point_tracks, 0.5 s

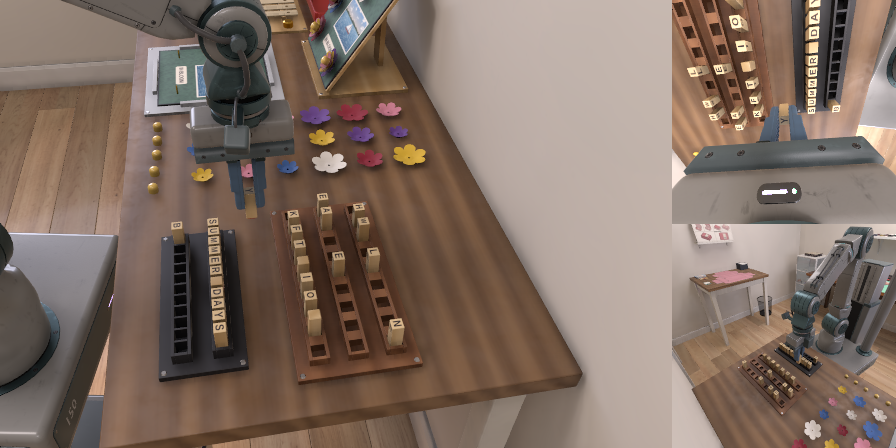R -107 -34 772, -1 74 68, -98 12 -14, 13. Camera 611, 3 -73 -68
0: (239.8, 112.1, 0.691)
1: (262.0, 193.9, 0.775)
2: (235.2, 196.8, 0.770)

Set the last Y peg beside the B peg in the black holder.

0: (156.8, 126.4, 0.690)
1: (182.1, 207.4, 0.773)
2: (165.5, 209.1, 0.770)
